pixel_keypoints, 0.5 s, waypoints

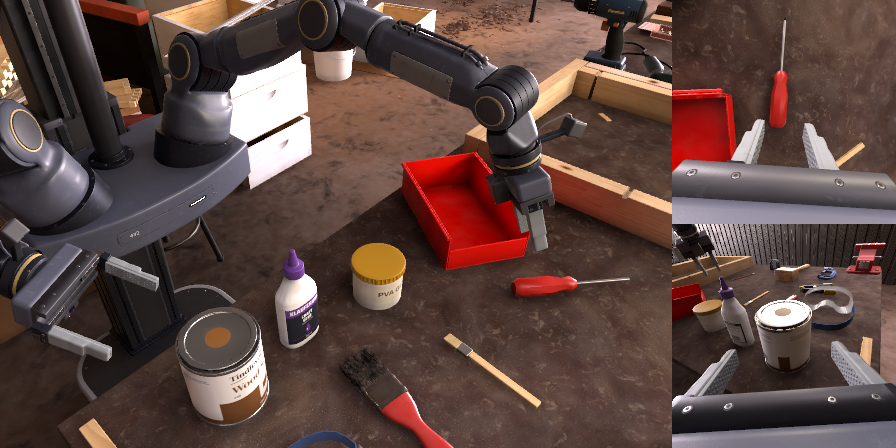R -272 117 705, 93 37 2, -23 62 -75, 110. L 298 13 826, 34 81 49, 8 49 -87, 45. Camera 663, -2 -78 -63

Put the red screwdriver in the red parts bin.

R205582500316581500264692500 L683500575704605571687571567
